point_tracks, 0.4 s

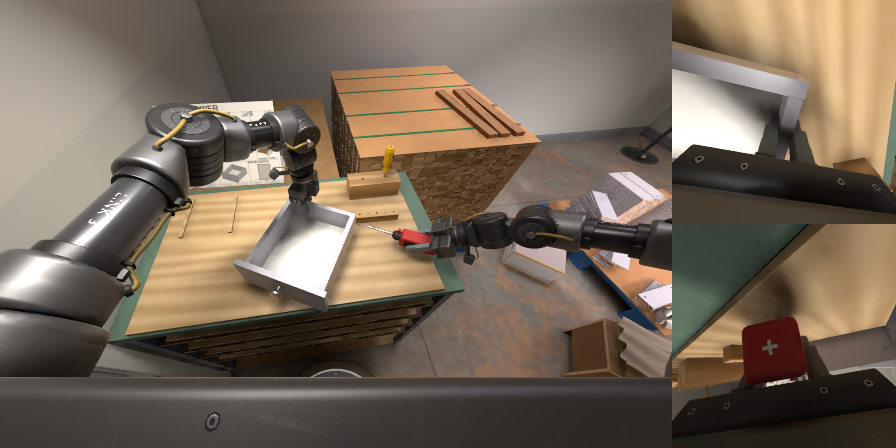R 235 55 688, -71 19 68, -36 73 -58, 42. L -97 -57 750, 0 61 79, 34 -74 58, 15. Base. Head 0 52. Camera 1514, 0 -61 -79
0: (453.0, 234.9, 0.606)
1: (413.0, 233.2, 0.706)
2: (409.7, 248.9, 0.670)
10: (301.9, 178.5, 0.655)
11: (308.2, 202.5, 0.760)
12: (303.9, 209.7, 0.740)
base: (0.000, 0.000, 0.000)
head: (0.000, 0.909)

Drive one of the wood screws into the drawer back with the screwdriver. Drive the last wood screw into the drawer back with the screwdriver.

0: (452.5, 234.8, 0.605)
1: (412.3, 234.3, 0.702)
2: (409.4, 247.4, 0.672)
10: (301.8, 178.3, 0.655)
11: (307.2, 204.0, 0.755)
12: (304.7, 208.2, 0.743)
